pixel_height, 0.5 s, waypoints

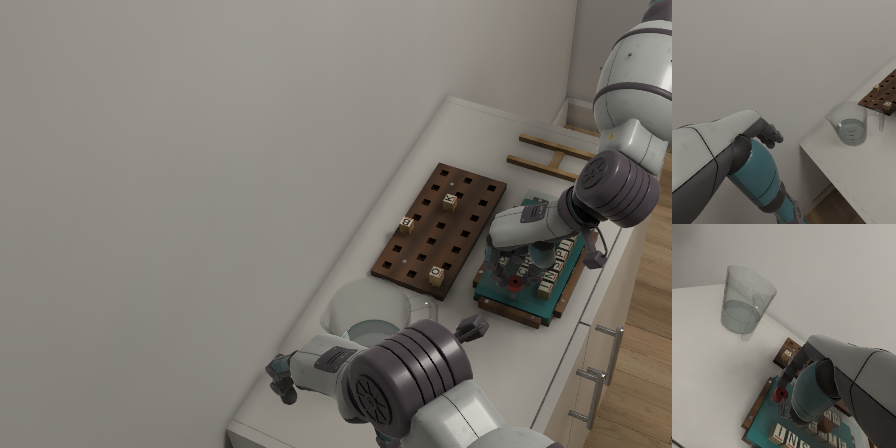R 168 1171 886, -2 100 1, -92 -2 40, 5, tips 14 40 153, 29 76 155, 9 55 87. L -77 936 528, -1 100 -1, 76 0 -65, 119, tips 22 14 152, 30 -130 154, 6 -130 154. Camera 1242, -7 75 65, 100 9 0

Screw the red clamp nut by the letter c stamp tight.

R515277072500500500508t507494500i495506500m500500500 L344416307
